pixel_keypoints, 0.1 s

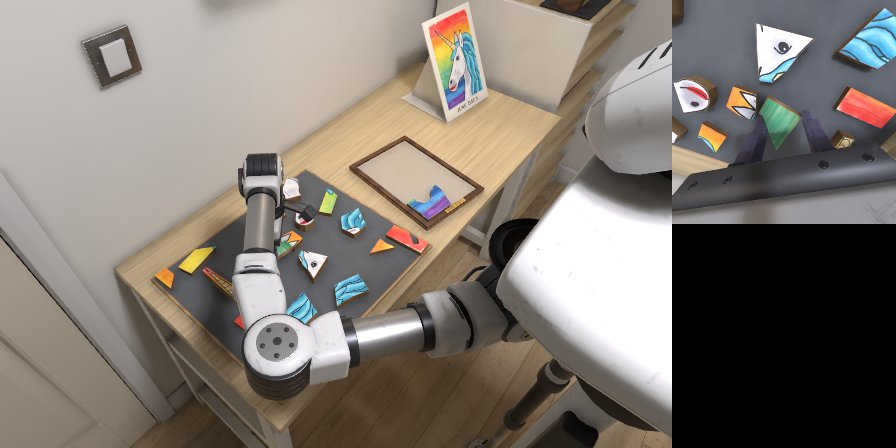R -135 53 999, -1 67 74, -1 74 -67, 47. Base. Camera 842, 0 -67 -74

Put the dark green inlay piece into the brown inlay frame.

R451464516458507511451535519 B500500500
